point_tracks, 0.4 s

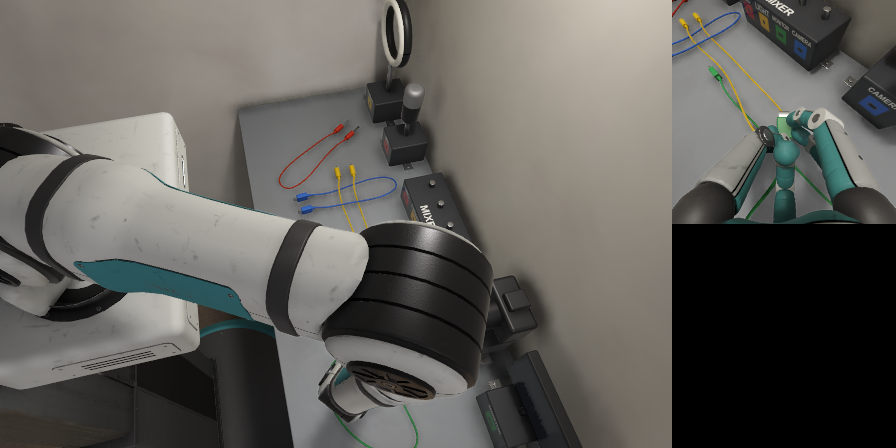R 102 191 880, 34 -24 91, 25 96 16, 19, tips 0 16 125, 17 -6 147, 12 11 144, 13 -16 93, -12 -7 145. Base. Camera 936, 0 -50 -87
0: (369.2, 346.1, 0.771)
1: (382.8, 307.8, 0.877)
2: (387.3, 325.5, 0.884)
3: (0.000, 0.016, 0.125)
4: (0.017, -0.006, 0.147)
5: (0.012, 0.011, 0.144)
6: (0.013, -0.016, 0.093)
7: (-0.012, -0.007, 0.145)
base: (0.000, 0.000, 0.000)

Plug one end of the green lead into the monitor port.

0: (388.5, 388.1, 0.740)
1: (414.3, 354.9, 0.839)
2: (414.1, 366.5, 0.842)
3: (0.000, 0.019, 0.121)
5: (-0.003, -0.003, 0.132)
6: (0.013, -0.017, 0.093)
7: (0.006, 0.004, 0.131)
